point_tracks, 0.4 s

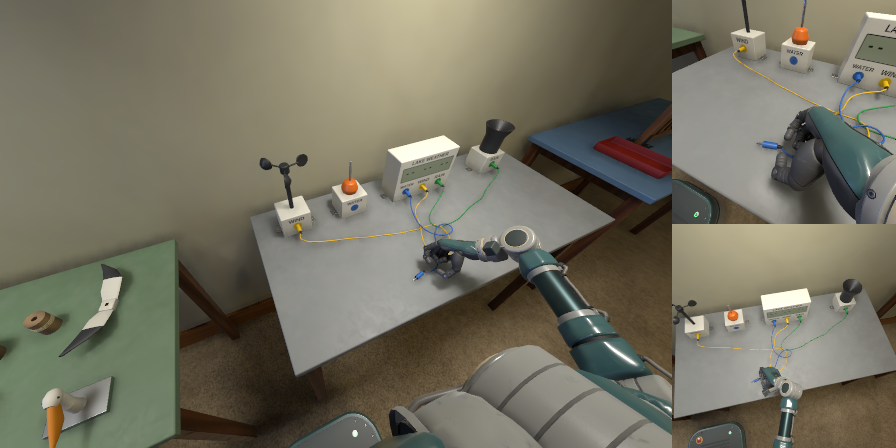R 275 129 705, -45 76 46, -49 -64 59, 11, tips 18 29 106, 18 66 108, 6 44 74, -10 40 66, -22 39 60. Base. Head -24 48. Camera 647, 0 -67 -74
0: (459.5, 237.2, 0.650)
1: (434.8, 272.2, 0.696)
2: (427.0, 264.1, 0.714)
3: (0.018, 0.029, 0.106)
4: (0.018, 0.066, 0.108)
5: (0.006, 0.044, 0.074)
6: (-0.010, 0.040, 0.066)
7: (-0.022, 0.039, 0.060)
base: (0.000, 0.000, 0.000)
head: (-0.418, 0.835)

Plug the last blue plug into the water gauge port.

0: (455.7, 237.8, 0.655)
1: (432.1, 272.9, 0.700)
2: (424.1, 264.9, 0.718)
3: (0.017, 0.028, 0.106)
4: (0.017, 0.066, 0.108)
7: (-0.021, 0.039, 0.060)
